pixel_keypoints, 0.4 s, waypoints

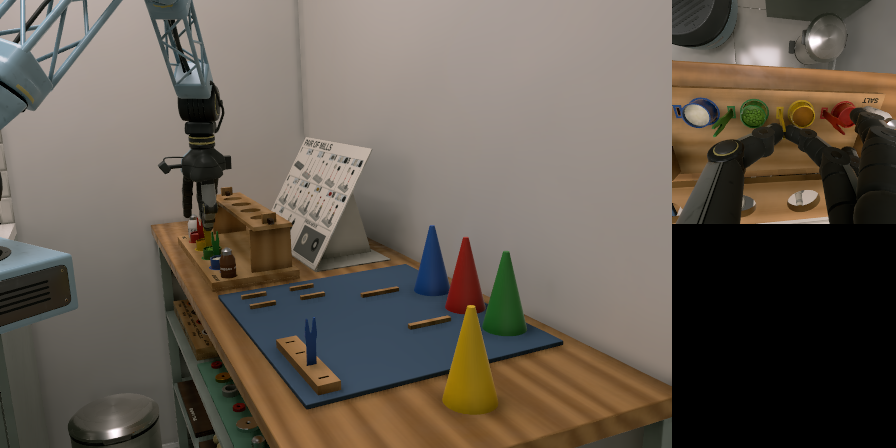R -310 -10 1498, 0 95 31, -38 -29 88, 0, tips 0 -12 175, 30 95 176, 0 9 178, -30 96 176. Base. Camera 411, -4 -97 -22

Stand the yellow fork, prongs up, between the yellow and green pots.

R368424501t500505498i500500500m500493498r500500500 B500500500
